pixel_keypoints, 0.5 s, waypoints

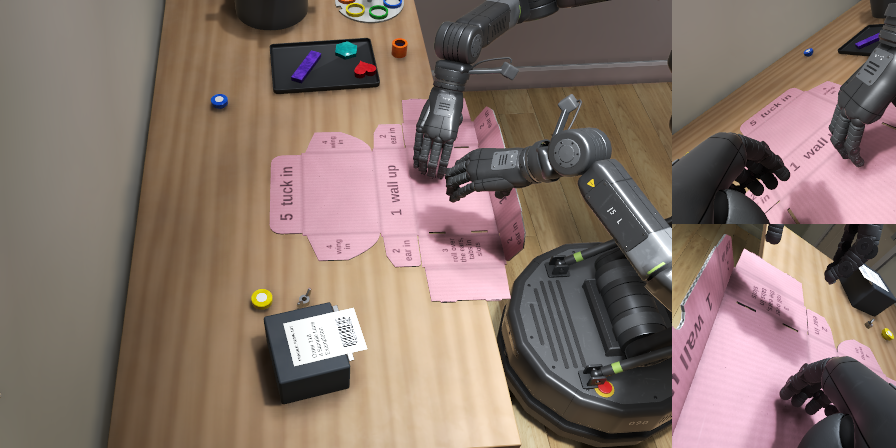R 209 -131 1396, 0 62 79, -30 75 -59, 73, tips 14 3 125, 21 90 125, 4 92 126, -12 91 122, -28 92 108. L 247 -64 1229, -6 42 91, 96 26 -5, 59, tips 14 -10 124, 21 -84 125, 4 -84 125, -12 -85 122, -27 -87 110. Base. Camera 1836, 0 -63 -78

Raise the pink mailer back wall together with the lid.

R614335498624388489591417505t500500500i500500500m499499499r500500500l500500500 L634445458646459472599479467t500501500i500500500m500500500r500500500 B500500500
